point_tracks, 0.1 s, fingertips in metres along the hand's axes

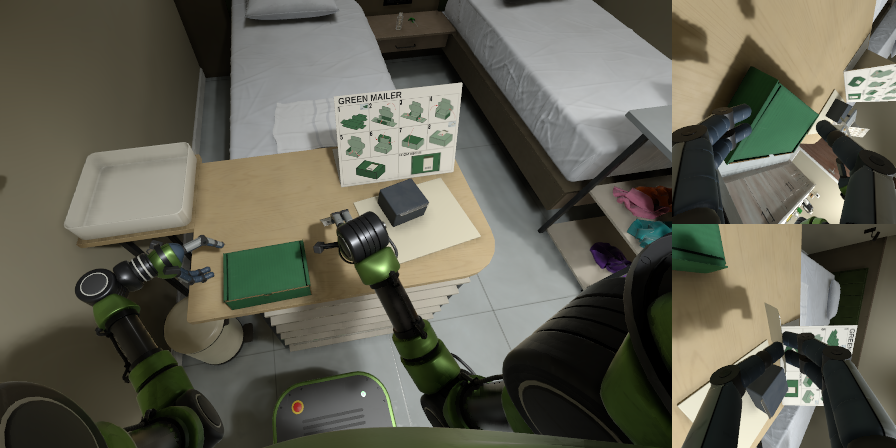R 8 -6 786, -23 -41 88, -15 -88 -45, 0, tips 0 -7 144, 12 5 147, -12 6 146. L -325 92 807, 60 5 80, 46 -84 -29, 72, tips 0 45 145, 12 -44 147, -12 -44 147. Base. Head -10 58. Camera 864, 0 -53 -85
0: (350.9, 242.6, 0.680)
1: (338.7, 224.2, 0.791)
2: (337.6, 217.3, 0.782)
3 thumb: (0.000, -0.007, 0.144)
4 index: (0.012, 0.005, 0.147)
5 middle: (-0.012, 0.006, 0.146)
10: (163.6, 260.0, 0.711)
11: (217.4, 243.7, 0.794)
12: (205.5, 271.8, 0.820)
13 thumb: (0.000, 0.045, 0.145)
14 index: (0.012, -0.044, 0.147)
15 middle: (-0.012, -0.044, 0.147)
base: (0.000, 0.000, 0.000)
head: (-0.175, 1.014)

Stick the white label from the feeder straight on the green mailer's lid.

0: (315.0, 255.1, 0.674)
1: (309.1, 233.5, 0.784)
2: (307.7, 226.7, 0.774)
3 thumb: (0.000, 0.000, 0.141)
4 index: (0.012, -0.003, 0.143)
5 middle: (-0.012, -0.002, 0.143)
10: (166.3, 250.1, 0.719)
11: (219.3, 233.5, 0.799)
12: (211.5, 265.0, 0.818)
13 thumb: (0.000, 0.045, 0.146)
14 index: (0.012, -0.044, 0.146)
head: (-0.173, 1.014)
